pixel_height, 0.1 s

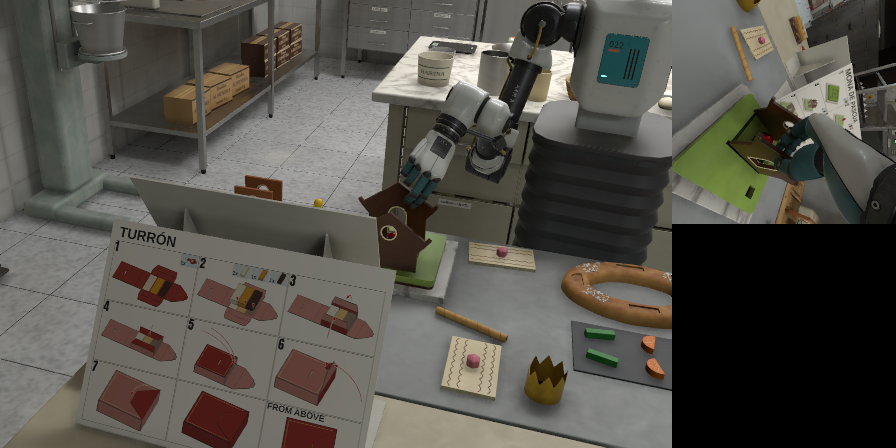R 185 583 1256, -44 89 14, -24 4 -97, 3, tips 14 38 125, 24 56 126, 6 55 125, -10 43 56, -22 42 51. Base. Camera 730, 2 46 89, 100 -5 0

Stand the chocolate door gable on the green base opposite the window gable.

R411197146500500499497t499519493i499493498m499488493r500500500l500500500 B500500500
